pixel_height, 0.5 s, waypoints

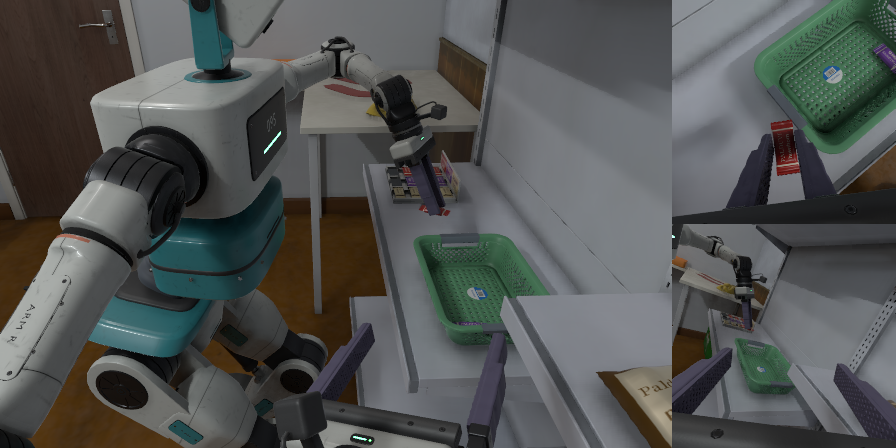R 90 338 346, 45 7 89, 87 -27 -41, 128. L 217 468 900, 39 90 -21, -47 0 -88, 27. Base. Camera 589, 0 50 87, 100 1 0

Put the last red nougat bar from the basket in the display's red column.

R426343250500500500500 L415169126501553500495 B500500500
